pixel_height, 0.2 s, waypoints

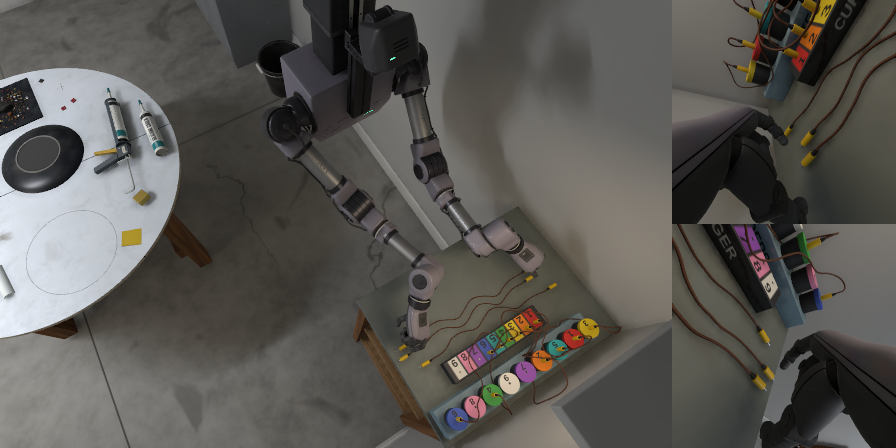R 204 1307 163, -48 84 -25, 39 -5 -92, 45, tips 15 5 122, 24 87 123, 5 43 74, -11 40 66, -27 38 60. L 625 1307 408, 46 84 29, -60 5 80, 45, tips 15 -5 121, 24 -88 123, 5 -43 74, -11 -40 66, -27 -38 59. Base. Camera 1367, -1 92 38, 100 1 0

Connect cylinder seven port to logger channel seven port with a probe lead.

R400336034500500500501t500500500i500500501m500500500r500500499l500499500 L522260034500500500501t500500500i500500500m500500500r500501500l500500500 B500500500
